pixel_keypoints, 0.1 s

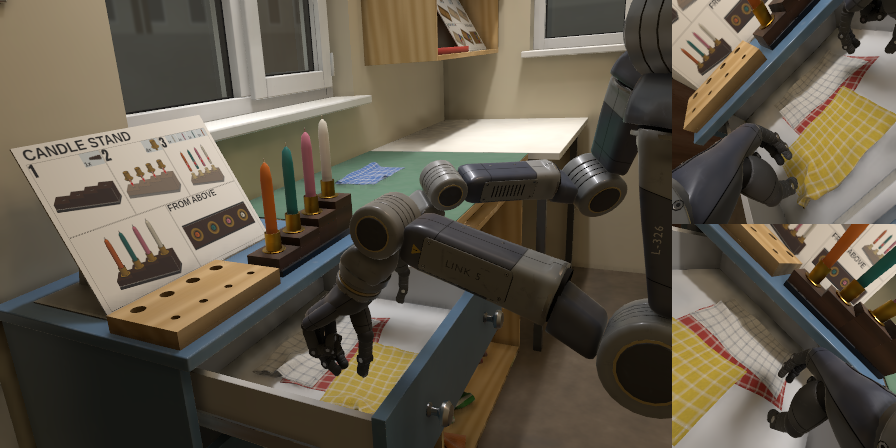R 88 133 1029, 8 96 28, -94 -3 35, 47, tips 15 16 124, 24 78 125, 6 78 126, -10 40 66, -21 40 59. L 20 198 778, 19 96 20, 77 -2 -64, 24, tips 15 -27 124, 24 -66 125, 6 -66 126, -10 -40 66, -21 -39 60. Base. Camera 1121, -8 -95 -29

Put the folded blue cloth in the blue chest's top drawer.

R542513500t500499500i500500500m500500499r500500500l501500499 L495578501522700503495692506t500500500i500500500m500500500r500500499l500500500 B500500500
